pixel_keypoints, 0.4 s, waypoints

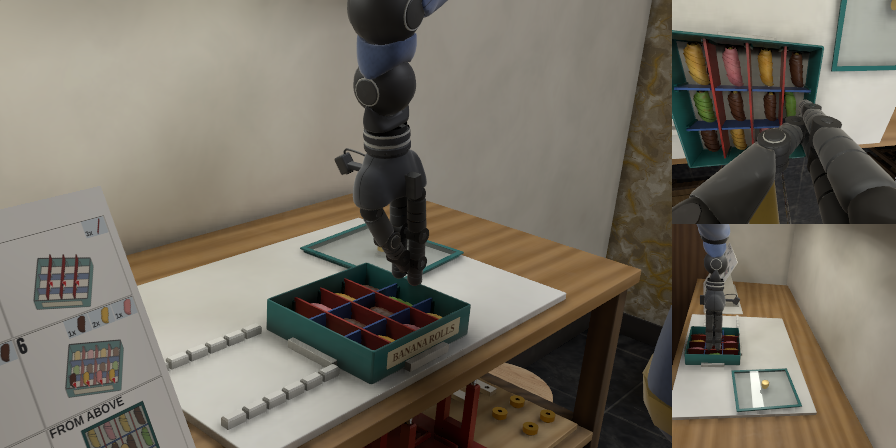R 78 62 1131, 7 89 46, 69 -37 62, 0, tips 0 27 173, 15 30 192, -15 28 191. Base. Camera 533, 5 -94 -34

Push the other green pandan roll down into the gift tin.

R565478497553590508562581508t500519482i500490499m500493500 B500500500
